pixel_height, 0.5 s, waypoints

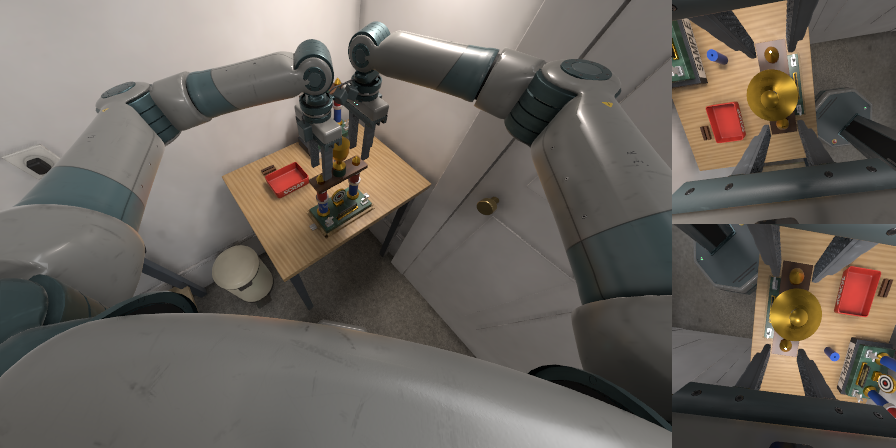R 69 470 537, 0 100 0, -58 0 82, 49. L -42 470 458, 0 100 0, 58 0 -82, 50. Base. Camera 728, 0 86 51, 100 0 0

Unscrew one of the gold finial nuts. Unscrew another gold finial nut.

R356156228500572500487 L320175228500572500486 B500500500
